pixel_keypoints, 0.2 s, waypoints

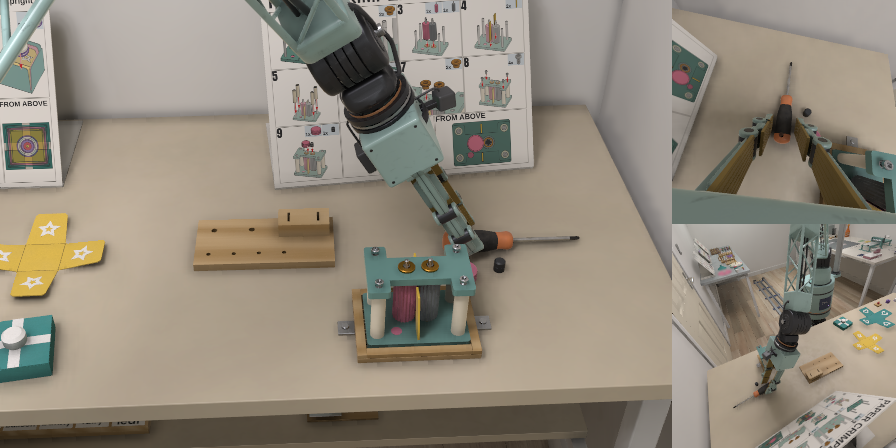R 179 6 1301, 50 64 58, 11 62 -78, 44. Base. Camera 869, 0 -77 -63

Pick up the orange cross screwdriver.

R587429505619491504628533504 B500500500
